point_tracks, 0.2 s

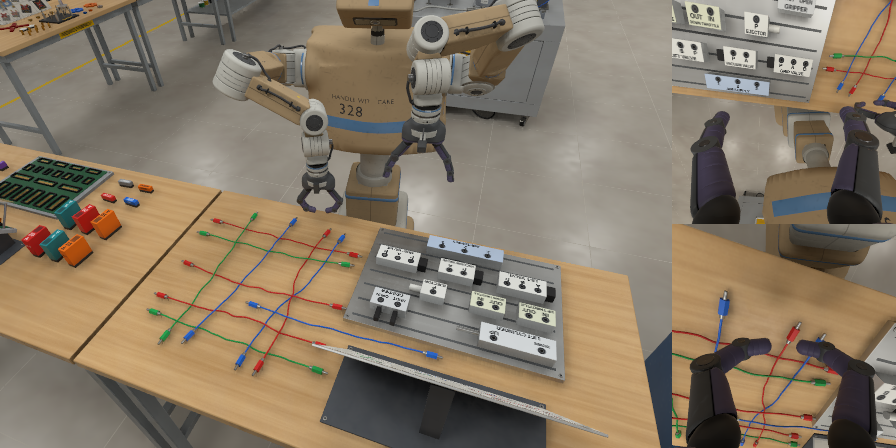R -45 -34 1217, 4 73 68, 99 5 -11, 26, tips 0 -21 130, 0 21 131. L 193 -116 966, 4 73 68, -98 -9 15, 126, tips 0 75 146, 0 -74 147. Base. Camera 871, -4 -73 -68
0: (317.3, 178.6, 1.136)
1: (312.2, 211.1, 1.220)
2: (327.6, 211.8, 1.215)
3: (0.000, -0.021, 0.130)
4: (0.000, 0.021, 0.131)
10: (422.9, 128.1, 0.884)
11: (386.2, 171.4, 0.977)
12: (449.5, 175.8, 0.955)
13: (0.000, 0.075, 0.146)
14: (0.000, -0.074, 0.147)
base: (0.000, 0.000, 0.000)

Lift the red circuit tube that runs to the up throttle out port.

0: (317.0, 178.3, 1.137)
1: (312.0, 210.8, 1.220)
2: (327.5, 211.5, 1.215)
4: (0.000, 0.020, 0.131)
10: (422.5, 127.4, 0.885)
11: (385.9, 170.8, 0.978)
12: (449.2, 175.2, 0.955)
base: (0.016, 0.023, -0.001)
